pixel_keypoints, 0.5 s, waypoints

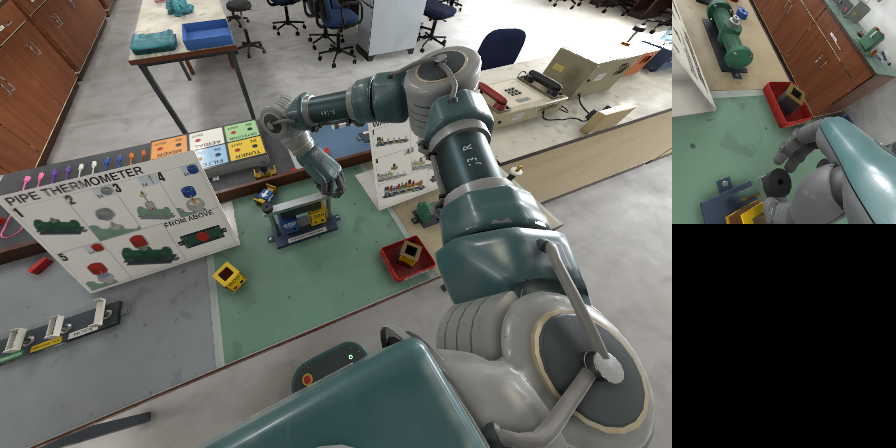R -23 -101 637, -1 53 85, 88 41 -25, 35, tips 15 22 124, 24 72 126, 6 72 125, -10 40 66, -21 39 60. Base. Head -24 57. Camera 651, 0 -54 -84

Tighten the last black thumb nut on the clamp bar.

R490395500482453474500438526t500500500i500501499m500500500r500500500l500500500 B500500500
